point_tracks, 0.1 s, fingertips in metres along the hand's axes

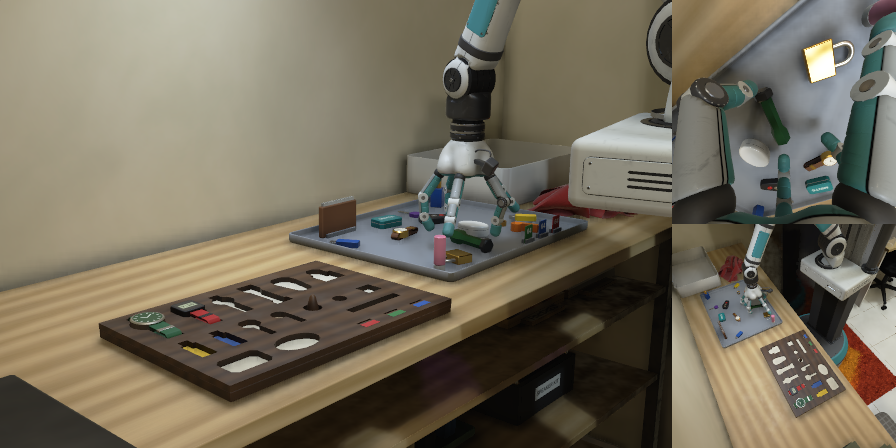R 226 -1 1451, 1 97 24, -77 -15 62, 104, tips 0 -60 146, 113 -37 129, 35 48 147, -35 48 147, -113 -37 129. Base. Camera 1179, -1 -97 -24
0: (465.7, 154.9, 1.422)
1: (494.8, 227.8, 1.412)
2: (434.0, 217.4, 1.489)
3 thumb: (0.000, -0.060, 0.146)
4 index: (0.113, -0.037, 0.129)
5 middle: (0.035, 0.048, 0.147)
6 ring: (-0.035, 0.048, 0.147)
7 little: (-0.113, -0.037, 0.129)
base: (0.000, 0.000, 0.000)

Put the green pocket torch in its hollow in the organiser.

0: (465.8, 156.2, 1.423)
1: (495.0, 229.1, 1.413)
2: (434.0, 218.5, 1.490)
4 index: (0.113, -0.037, 0.130)
5 middle: (0.035, 0.049, 0.147)
6 ring: (-0.035, 0.049, 0.147)
